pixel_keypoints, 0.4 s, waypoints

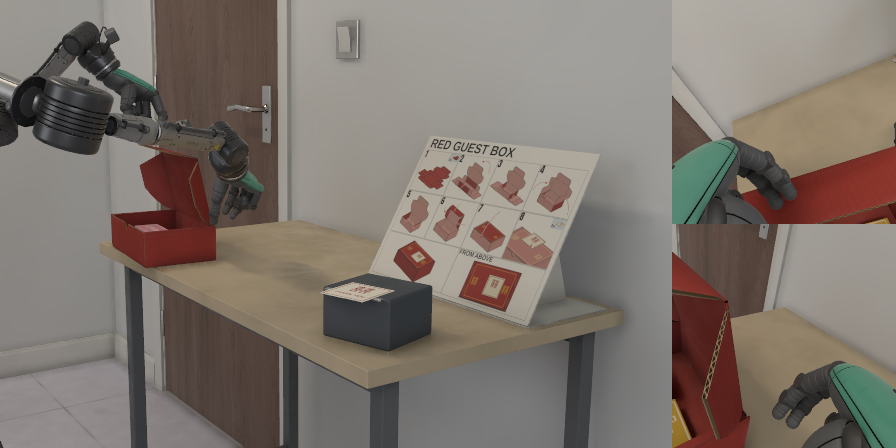R -219 -18 1706, -33 82 47, 44 -30 84, 39, tips 15 20 124, 23 74 125, 6 74 125, -10 40 66, -21 39 59. L -390 -190 1810, 15 98 -8, -78 7 -62, 25, tips 15 -29 123, 23 -69 125, 6 -69 124, -10 -40 64, -21 -39 57. Base. Camera 1146, 1 -98 -18

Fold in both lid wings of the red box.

R396392450370462476395452464t500500500i501497500m500497500r500500500l500500501 L268300545283367531303364537t499506502i501499501m500499501r500500502l500500502 B500500500
